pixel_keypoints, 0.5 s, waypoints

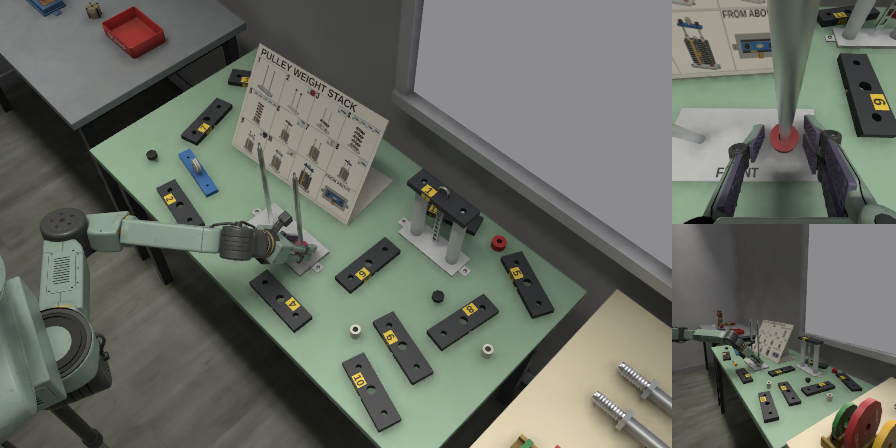R -88 52 1641, 50 5 87, 69 59 -42, 49. Base. Camera 1418, -1 -57 -82

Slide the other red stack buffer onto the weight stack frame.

R421531446439523452460552449 B500500500
